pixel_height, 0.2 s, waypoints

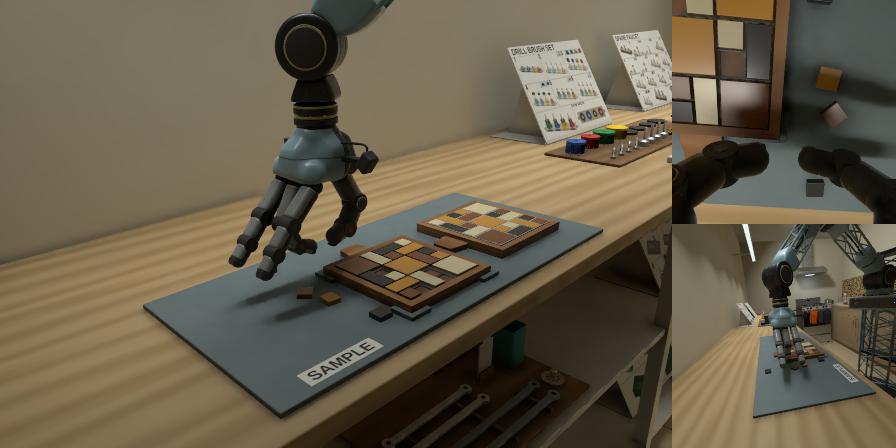R -31 316 761, 0 100 -1, -73 -1 -69, 23, tips 0 -24 158, 30 123 158, 0 22 161, -30 124 158. Camera 376, -1 35 94, 100 3 0

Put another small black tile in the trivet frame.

R269244054501496501501t500499500i500501499m500500500r500501498
